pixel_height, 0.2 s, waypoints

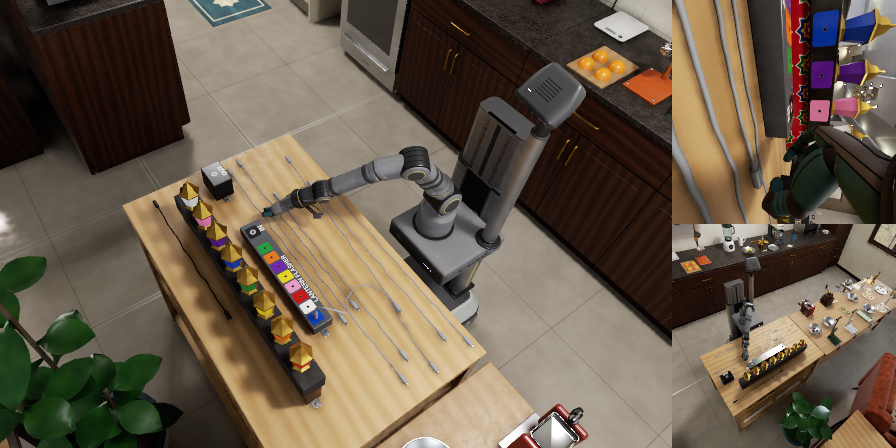R -145 1408 1105, -49 73 47, -79 -16 -59, 14, tips 14 21 90, 14 58 91, 6 36 62. Base. Camera 1444, 4 80 60, 100 -5 0

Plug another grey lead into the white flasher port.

R269211020500497499498t500502499i500498499m500500500 B500500500
